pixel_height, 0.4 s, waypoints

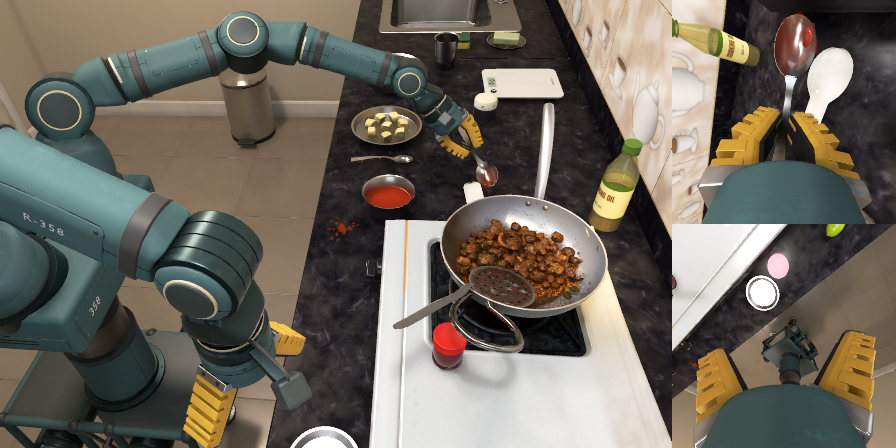R -121 507 290, 0 100 0, -60 0 -80, 87. L 244 677 944, 65 72 -24, -75 66 -7, 5. Camera 836, -4 68 73, 100 6 0

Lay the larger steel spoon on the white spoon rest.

R250389329 L471149140500501499495
